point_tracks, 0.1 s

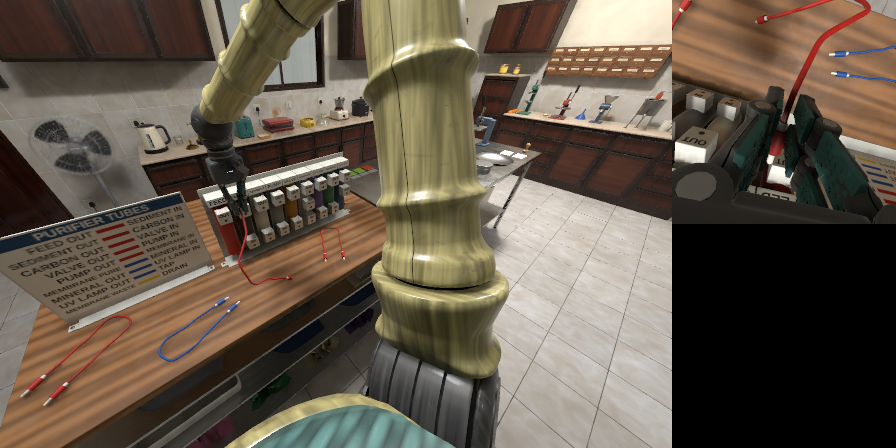R -291 -54 667, 1 80 60, -79 37 -49, 13. Base. Head -54 36. Camera 675, 0 -80 -59
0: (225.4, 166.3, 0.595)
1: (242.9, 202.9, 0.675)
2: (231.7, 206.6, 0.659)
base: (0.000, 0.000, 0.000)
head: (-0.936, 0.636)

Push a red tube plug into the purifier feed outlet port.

0: (221.7, 184.4, 0.619)
1: (236.7, 218.4, 0.696)
2: (230.1, 220.7, 0.686)
base: (0.000, 0.000, -0.001)
